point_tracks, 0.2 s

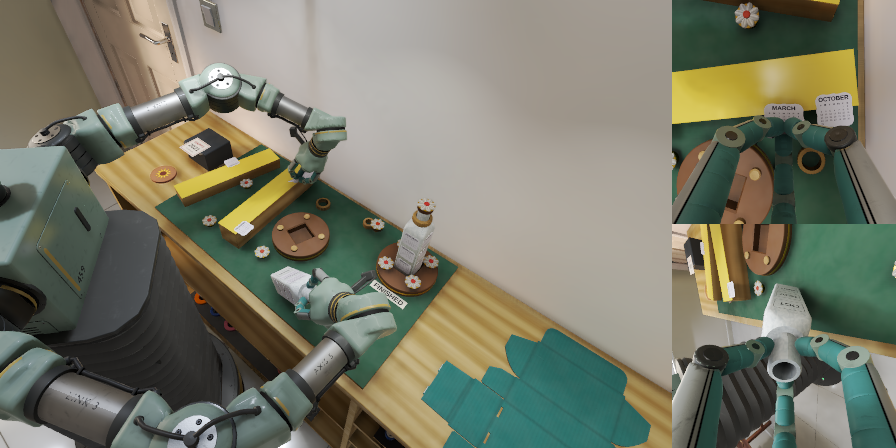R -51 150 803, -42 1 91, 6 100 1, 23, tips 0 -19 146, 17 11 146, -17 11 146. L -111 -146 1152, -41 39 82, 25 -82 52, 1, tips 0 8 146, 7 -4 146, -8 -5 147. Base. Camera 898, 4 -66 -75
0: (334.6, 304.2, 0.694)
1: (310.3, 283.6, 0.803)
2: (311.5, 304.0, 0.803)
3: (0.000, -0.019, 0.146)
4: (0.017, 0.011, 0.146)
5: (-0.017, 0.011, 0.146)
10: (313.0, 153.7, 1.053)
11: (299.6, 172.5, 1.157)
12: (297.5, 177.7, 1.146)
13: (0.000, 0.008, 0.146)
14: (0.007, -0.004, 0.146)
15: (-0.008, -0.005, 0.147)
base: (0.000, 0.000, 0.000)

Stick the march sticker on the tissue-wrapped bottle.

0: (334.5, 303.9, 0.694)
1: (310.4, 287.0, 0.803)
2: (311.2, 300.2, 0.803)
3: (0.001, -0.006, 0.140)
4: (-0.001, 0.000, 0.136)
5: (0.002, 0.001, 0.135)
10: (308.8, 151.0, 1.041)
11: (299.0, 175.8, 1.141)
12: (295.3, 179.3, 1.129)
13: (0.000, 0.006, 0.145)
14: (0.004, -0.002, 0.144)
15: (-0.003, -0.001, 0.144)
